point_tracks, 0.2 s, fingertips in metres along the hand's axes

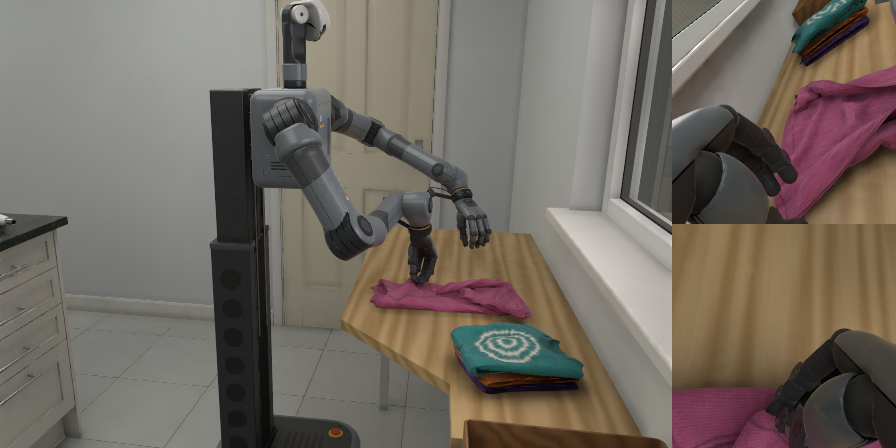R 220 155 1637, -27 96 -8, 59 23 77, 0, tips 16 53 119, 24 57 125, 6 54 124, -13 50 121. L 404 56 1727, 5 99 9, -35 -7 94, 29, tips 17 -24 123, 26 -69 124, 6 -70 125, -15 -70 121. Base. Camera 614, 0 -97 -26
0: (422.8, 237.0, 1.646)
1: (410.1, 276.8, 1.629)
2: (413.5, 277.9, 1.644)
3 thumb: (0.016, 0.053, 0.119)
4 index: (0.024, 0.057, 0.125)
5 middle: (0.006, 0.054, 0.124)
6 ring: (-0.013, 0.050, 0.121)
10: (467.7, 201.9, 1.716)
11: (464.4, 240.8, 1.750)
12: (473.5, 242.4, 1.704)
13 thumb: (0.017, -0.024, 0.123)
14 index: (0.026, -0.069, 0.124)
15 middle: (0.006, -0.070, 0.125)
16 ring: (-0.015, -0.070, 0.121)
base: (0.000, 0.000, 0.000)

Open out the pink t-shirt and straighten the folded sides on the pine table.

0: (422.8, 236.8, 1.644)
1: (410.3, 276.8, 1.628)
2: (414.4, 277.9, 1.646)
3 thumb: (0.017, 0.035, 0.124)
4 index: (0.024, 0.058, 0.124)
5 middle: (0.006, 0.058, 0.124)
6 ring: (-0.014, 0.057, 0.121)
10: (467.7, 201.9, 1.716)
11: (464.4, 240.8, 1.750)
12: (473.6, 242.4, 1.704)
13 thumb: (0.017, -0.025, 0.123)
14 index: (0.025, -0.069, 0.124)
16 ring: (-0.014, -0.070, 0.121)
